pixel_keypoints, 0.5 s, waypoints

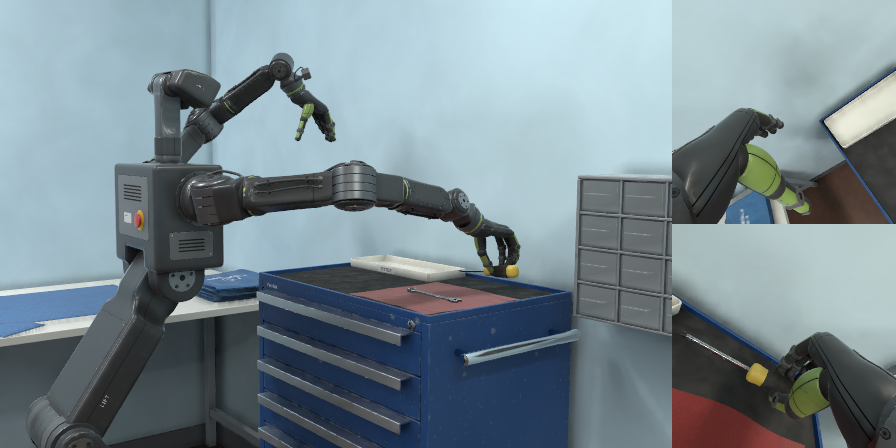R 392 99 1831, 27 93 25, 80 -37 48, 23, tips 16 26 124, 21 63 126, 3 65 126, -13 65 121, -28 61 109. L -59 -251 2186, 0 100 10, -82 5 -56, 96, tips 15 12 123, 21 -106 124, 4 -106 125, -13 -107 122, -28 -104 102. Base. Camera 343, 0 -100 -10

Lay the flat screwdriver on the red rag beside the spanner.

R623489467622567462631563460t499512497i500493498m500495499r500498500l500500500 L479307500 B500500500
